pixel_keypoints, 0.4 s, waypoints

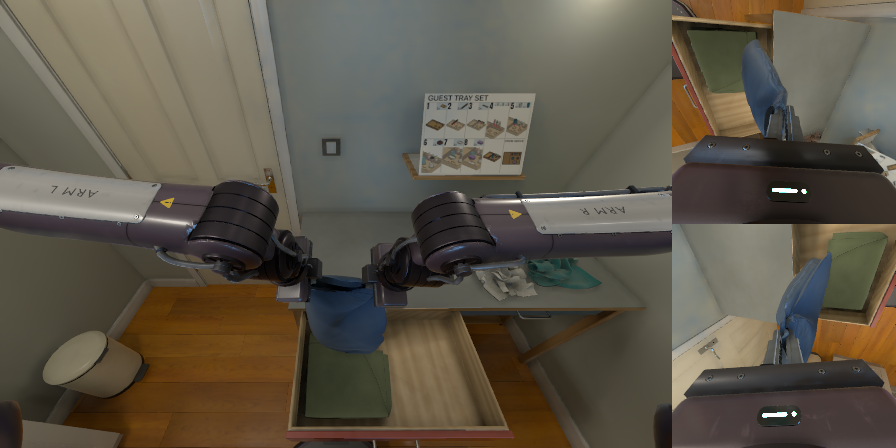R 80 131 508, -18 37 91, 0 93 -37, 6. L -56 116 490, 17 36 92, 0 -93 37, 4. Base. Head 0 43. Camera 1646, 0 -73 -68

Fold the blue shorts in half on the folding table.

R552582528532583524532604519 L454573533474576528472597523 B500500500
